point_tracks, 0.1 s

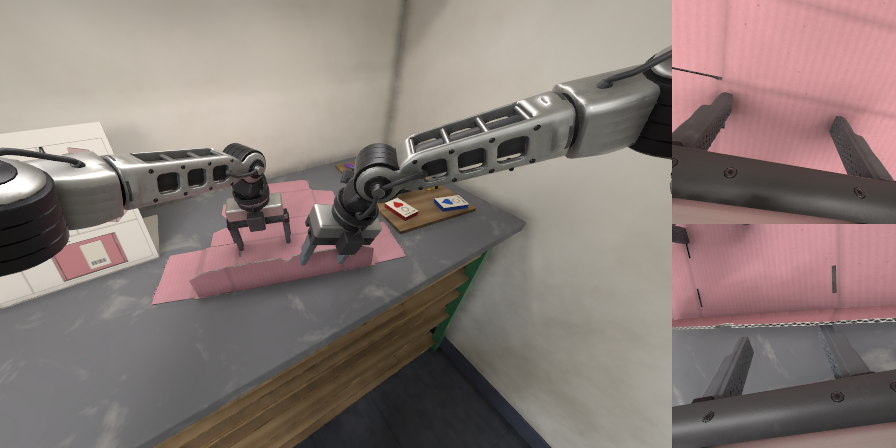R -24 63 468, -38 62 68, 89 4 46, 66. L -171 41 592, -2 72 69, 97 -14 18, 99. Base. Head -11 39. Camera 1217, 0 -78 -63
0: (348.8, 215.4, 0.386)
1: (300.6, 256.6, 0.449)
2: (342.2, 255.6, 0.488)
10: (253.0, 200.7, 0.508)
11: (288.6, 236.1, 0.602)
12: (237.6, 243.9, 0.581)
base: (0.000, 0.000, 0.000)
head: (-0.200, 0.680)

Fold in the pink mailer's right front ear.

0: (359.0, 220.5, 0.382)
1: (311.1, 261.5, 0.448)
2: (355.0, 269.6, 0.469)
10: (254.4, 208.4, 0.520)
11: (289.3, 242.5, 0.612)
12: (238.9, 250.1, 0.592)
head: (-0.198, 0.680)
